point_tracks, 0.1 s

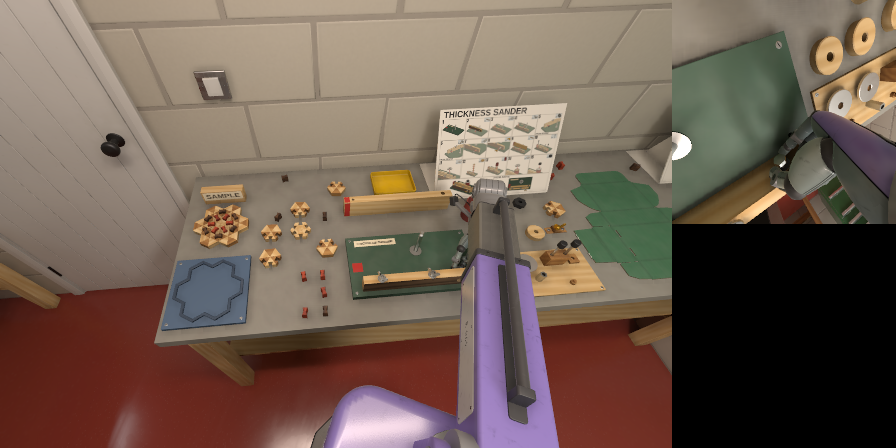R 349 123 890, -55 83 10, 69 39 61, 6, tips 15 30 122, 16 65 122, 7 36 87, -9 31 79, -18 32 70. Base. Camera 829, 0 -60 -80
0: (481.9, 231.3, 0.877)
1: (454.8, 264.6, 0.882)
2: (458.9, 267.3, 0.898)
3: (0.015, 0.030, 0.122)
4: (0.016, 0.065, 0.122)
5: (0.007, 0.036, 0.087)
6: (-0.009, 0.031, 0.079)
7: (-0.018, 0.032, 0.070)
base: (0.000, 0.000, 0.000)

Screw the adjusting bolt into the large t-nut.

0: (481.5, 230.6, 0.874)
1: (454.9, 264.6, 0.882)
2: (459.1, 267.0, 0.896)
3: (0.015, 0.034, 0.122)
4: (0.016, 0.069, 0.123)
6: (-0.009, 0.031, 0.078)
